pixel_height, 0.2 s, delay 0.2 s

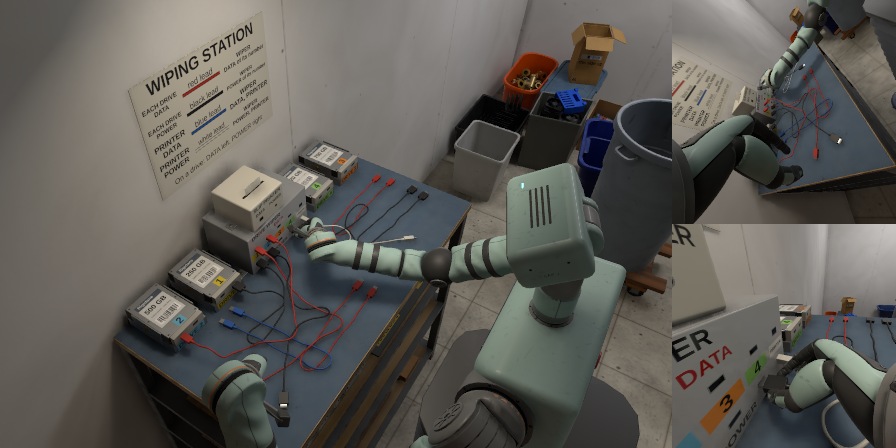R -106 1093 1043, -65 65 40, 51 -1 86, 9, tips 12 25 104, 13 55 105, 5 38 53. L -151 899 467, -17 99 2, -13 0 -99, 11, tips 13 -23 104, 13 -56 105, 5 -37 62. Base. Camera 1132, 0 71 70, 100 0 0

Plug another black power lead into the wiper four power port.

R296230040500515500491t504516495i503484495m500500500 L252388233500500500500t500500500i500500500m500500500 B500500500
